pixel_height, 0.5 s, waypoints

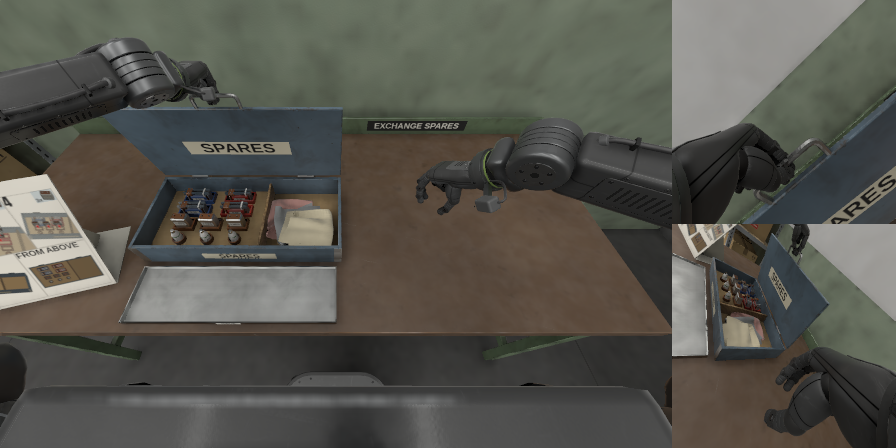R 193 393 323, 0 100 -1, -64 0 76, 31, tips 13 17 104, 20 61 106, 5 61 105, -8 34 55, -18 33 50. L -266 299 533, 0 92 39, 0 39 -92, 0, tips 14 -40 103, 17 -45 105, 5 -37 102, -8 -36 47, -18 -35 43. Base. Head 0 55. Camera 656, 0 82 57, 100 0 0

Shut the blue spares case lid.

R432202264500500500500t500500500i500500500m500500500r500500500l501500499 L208117347500500500500t503477487i499515493m499509495r500500500l500500500 B500500500
